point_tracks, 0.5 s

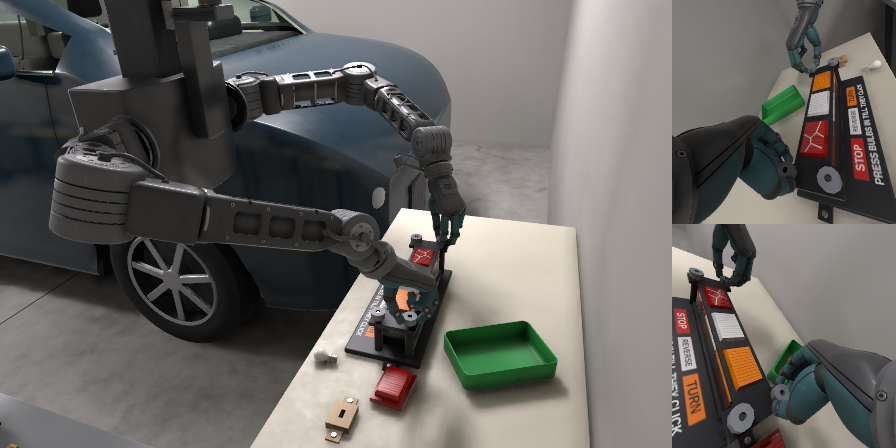R 132 165 879, 8 90 44, 97 -18 19, 19, tips 15 30 124, 24 64 125, 6 62 125, -10 42 57. L 243 31 1124, 5 89 45, -27 -42 87, 19, tips 14 -29 124, 24 -61 126, 6 -63 125, -10 -42 56. Base. Camera 1517, -6 -89 -45
0: (408.1, 256.9, 0.826)
1: (398.7, 317.1, 0.875)
2: (418.9, 312.5, 0.883)
3: (0.015, 0.030, 0.124)
4: (0.024, 0.064, 0.125)
5: (0.006, 0.062, 0.125)
6: (-0.010, 0.042, 0.057)
10: (443.6, 188.4, 1.070)
11: (437.2, 233.0, 1.141)
12: (444.8, 240.5, 1.108)
13: (0.014, -0.029, 0.124)
14: (0.024, -0.061, 0.126)
15: (0.006, -0.063, 0.125)
16: (-0.010, -0.042, 0.056)
base: (0.000, 0.000, 0.000)

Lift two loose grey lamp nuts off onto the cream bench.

0: (408.8, 257.8, 0.824)
1: (405.3, 318.9, 0.869)
2: (412.6, 312.2, 0.885)
3: (0.015, 0.039, 0.121)
4: (0.023, 0.057, 0.123)
5: (0.006, 0.056, 0.122)
6: (-0.010, 0.043, 0.056)
10: (443.4, 188.8, 1.071)
11: (436.0, 235.6, 1.132)
12: (445.6, 238.2, 1.119)
13: (0.016, -0.044, 0.120)
14: (0.023, -0.054, 0.123)
15: (0.006, -0.056, 0.122)
